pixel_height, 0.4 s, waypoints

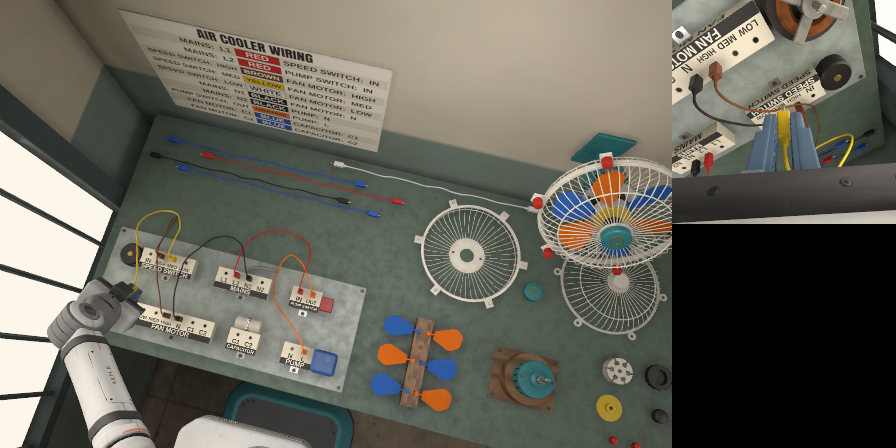R -432 1101 156, 4 92 40, -78 -22 58, 11. Base. Camera 1255, 0 96 27, 100 0 0

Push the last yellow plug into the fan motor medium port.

R133319138510473481489
